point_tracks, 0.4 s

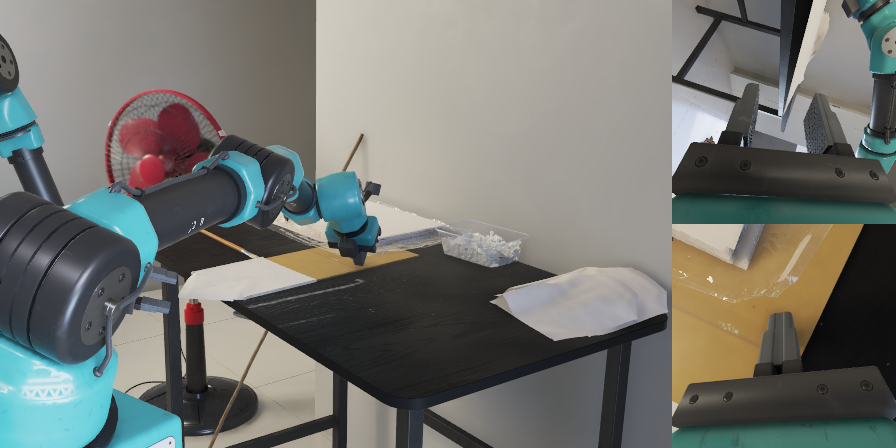R 48 61 1748, 20 60 78, 94 9 -32, 0. L -308 124 1587, 96 23 18, 27 -94 -22, 47. Camera 532, 1 -97 -26
0: (347.7, 217.6, 1.655)
1: (354.5, 253.1, 1.751)
2: (364.0, 254.1, 1.745)
10: (99.5, 276.5, 1.565)
11: (170.0, 274.1, 1.580)
12: (161.6, 307.9, 1.594)

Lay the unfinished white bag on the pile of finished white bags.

0: (347.8, 219.0, 1.655)
1: (354.5, 254.6, 1.751)
2: (364.0, 255.7, 1.745)
10: (124.6, 274.8, 1.574)
11: (192.3, 281.0, 1.592)
12: (188.1, 297.4, 1.599)
